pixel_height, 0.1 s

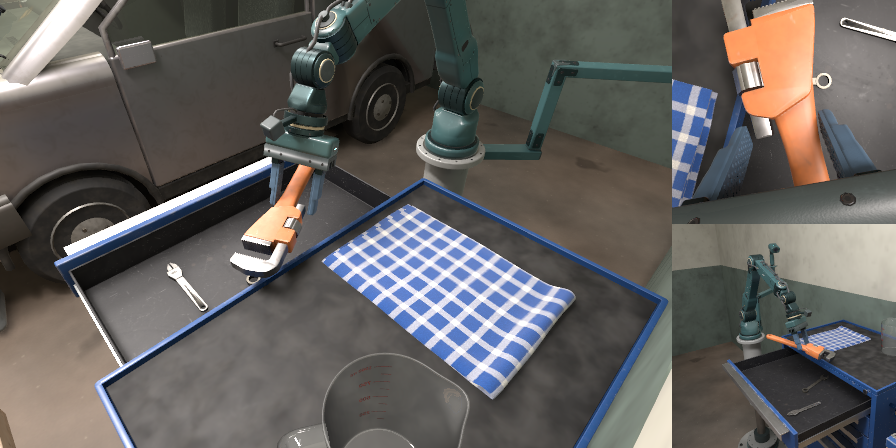R -78 420 557, -19 94 -30, -94 -8 32, 59. Camera 603, -1 65 76, 100 1 0

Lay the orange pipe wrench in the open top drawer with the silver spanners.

R283191182498521499491
